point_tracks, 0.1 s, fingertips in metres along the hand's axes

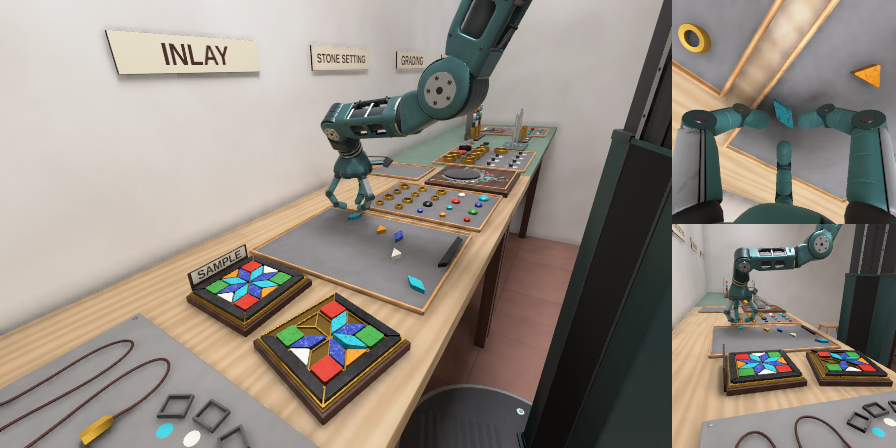R 49 -43 861, 6 91 41, -43 39 -81, 37, tips 0 -27 136, 23 13 136, -23 13 137. Base. Camera 352, -5 -91 -41
0: (351.8, 163.3, 0.812)
1: (357.2, 203.6, 0.884)
2: (349.1, 211.0, 0.838)
3 thumb: (0.000, -0.027, 0.136)
4 index: (0.023, 0.013, 0.136)
5 middle: (-0.023, 0.013, 0.137)
base: (0.000, 0.000, 0.000)

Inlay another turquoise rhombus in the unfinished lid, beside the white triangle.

0: (352.1, 166.7, 0.816)
1: (357.3, 206.5, 0.889)
2: (349.3, 214.0, 0.842)
4 index: (0.022, 0.013, 0.136)
